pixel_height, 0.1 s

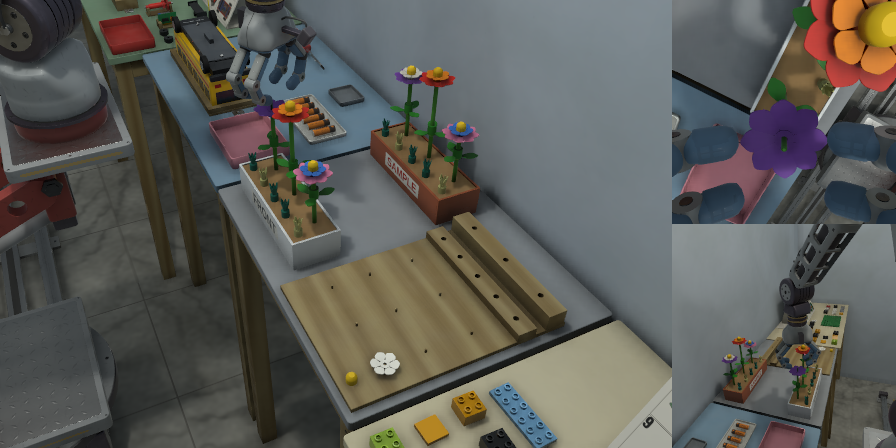R -107 533 971, -1 100 1, -57 0 -82, 45, tips 18 -31 130, 18 31 130, -18 30 130, -18 -31 130. Base. Camera 734, 0 64 77, 100 0 0

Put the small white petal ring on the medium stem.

R274082234500494500500t500500500i500500500m500499500r500500500 B500500500
